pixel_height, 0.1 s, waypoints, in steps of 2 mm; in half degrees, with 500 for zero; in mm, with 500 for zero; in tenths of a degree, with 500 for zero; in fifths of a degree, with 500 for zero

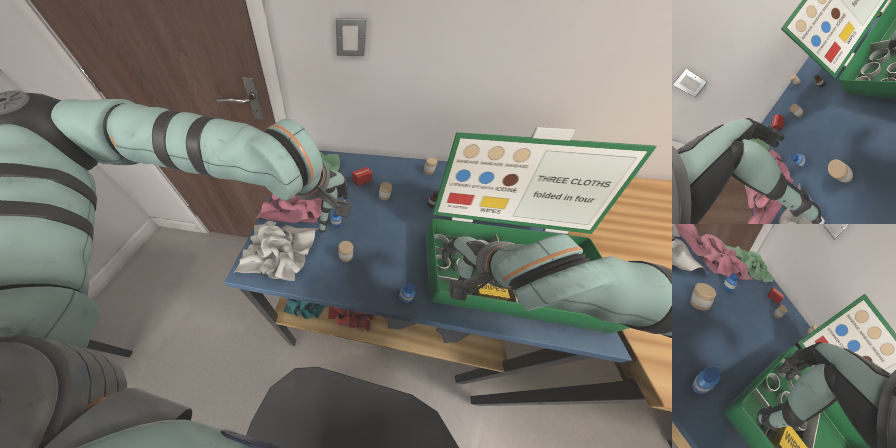R 217 409 212, 1 100 0, 5 0 100, 51, tips 13 7 105, 18 71 105, 3 71 105. L -16 331 309, 0 100 0, -41 0 -91, 81, tips 13 10 103, 18 -89 104, 3 -90 105. Base. Head 14 43. Camera 1354, -3 77 64, 100 3 0

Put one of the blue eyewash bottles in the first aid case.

R444268473499503499502t500498500i500502500m500502500 L333209512500499499500 B500500500
